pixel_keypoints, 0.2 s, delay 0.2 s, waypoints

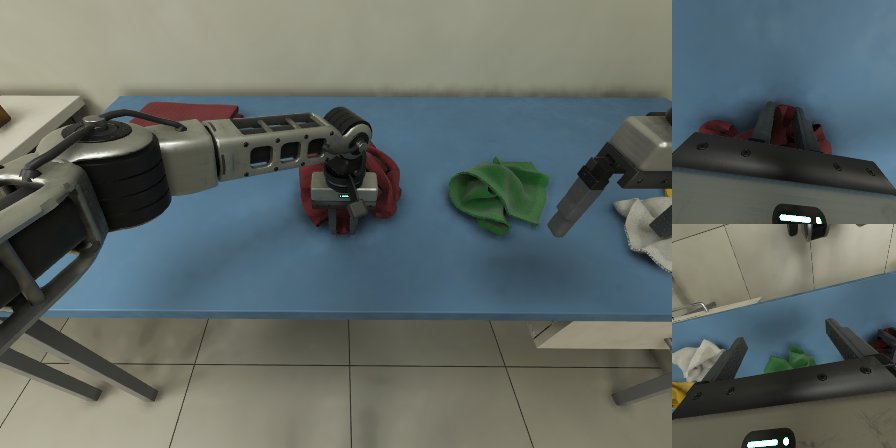R 315 0 345, 0 67 74, -100 0 0, 110. L 14 7 601, 0 67 74, -100 -1 1, 26. Base. Head 0 48. Camera 1263, 0 -67 -74

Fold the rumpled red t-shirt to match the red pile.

R863357501 L507435502496504502516505502 B500500500 E500500
